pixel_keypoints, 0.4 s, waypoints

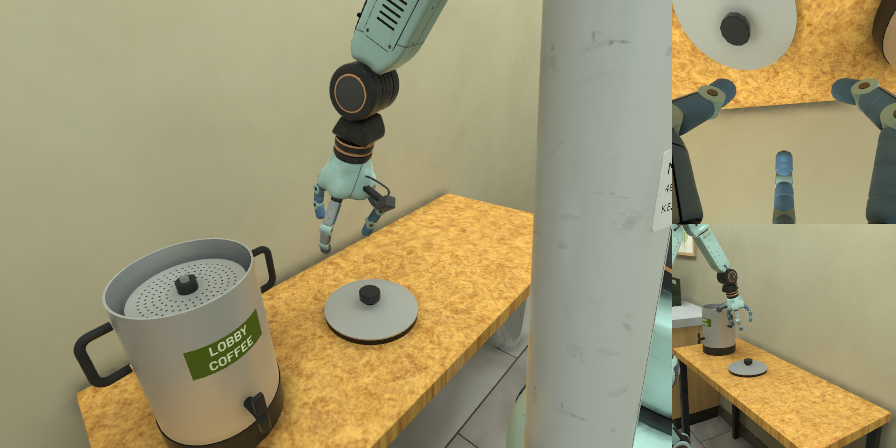R 4 8 653, -14 77 62, -98 -3 -19, 88, tips 0 -52 146, 45 26 147, -45 26 146. Base. Camera 521, -9 -90 -43

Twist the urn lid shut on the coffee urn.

R529499692558569636505583648t500500500i500501499m499500500 B500500500
